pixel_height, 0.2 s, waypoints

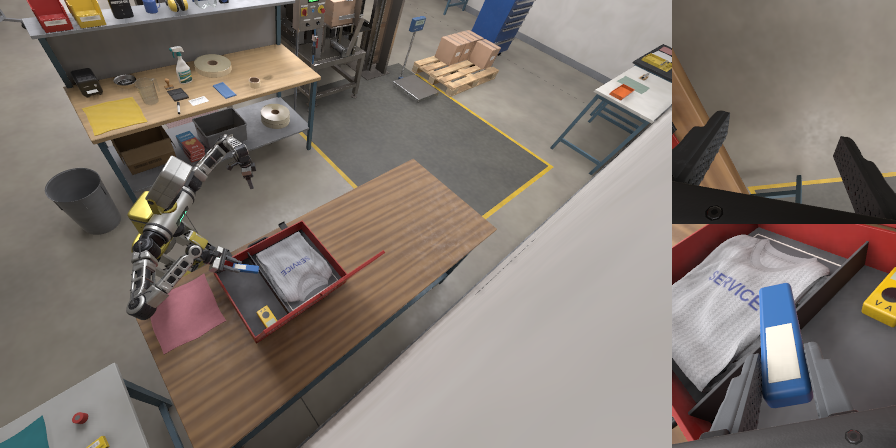R -285 1347 700, 83 56 -1, -1 0 -100, 34. L -299 1300 1211, 17 99 -3, -18 6 98, 85. Base. Camera 1512, 11 80 59, 99 -13 0

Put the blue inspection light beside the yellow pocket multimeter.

R238268162499515501466 L250180212
